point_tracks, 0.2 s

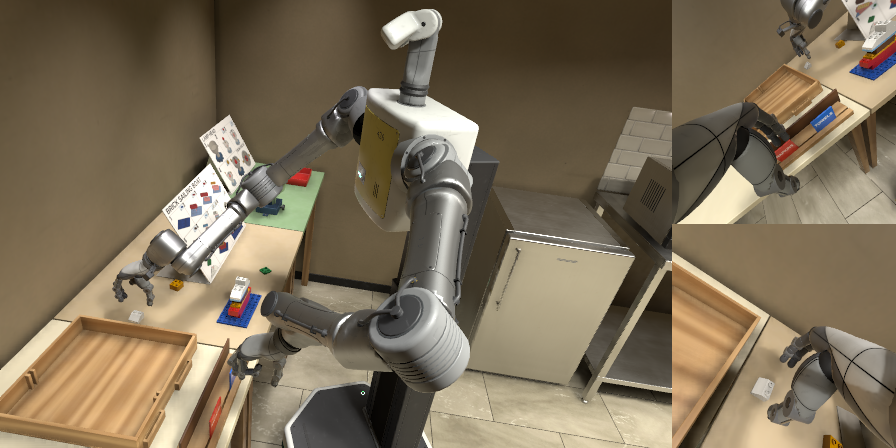R -591 222 1291, -12 87 48, -97 -21 14, 68, tips 12 8 134, 25 93 135, 7 93 135, -11 43 71. L -173 340 984, -11 87 48, 97 20 -14, 58, tips 12 -14 134, 25 -87 136, 6 -88 135, -11 -44 71. Base. Camera 951, 11 -87 -48
0: (130.4, 264.9, 1.234)
1: (148.3, 301.8, 1.285)
2: (121.3, 294.9, 1.298)
3: (0.012, 0.008, 0.134)
4: (0.025, 0.093, 0.135)
5: (0.007, 0.093, 0.135)
6: (-0.011, 0.043, 0.071)
10: (259.9, 334.4, 0.926)
11: (274.7, 378.5, 0.979)
12: (242.1, 369.8, 0.990)
13: (0.012, -0.014, 0.134)
14: (0.025, -0.087, 0.136)
15: (0.006, -0.088, 0.135)
16: (-0.011, -0.044, 0.071)
base: (0.000, 0.000, 0.000)

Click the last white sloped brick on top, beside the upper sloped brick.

0: (130.1, 270.5, 1.239)
1: (147.4, 306.8, 1.291)
2: (122.1, 300.3, 1.303)
3: (0.012, 0.013, 0.134)
4: (0.025, 0.089, 0.135)
5: (0.007, 0.090, 0.135)
10: (259.7, 334.5, 0.926)
11: (274.5, 378.6, 0.979)
12: (241.9, 369.9, 0.990)
13: (0.012, -0.013, 0.134)
15: (0.006, -0.088, 0.136)
16: (-0.011, -0.044, 0.070)
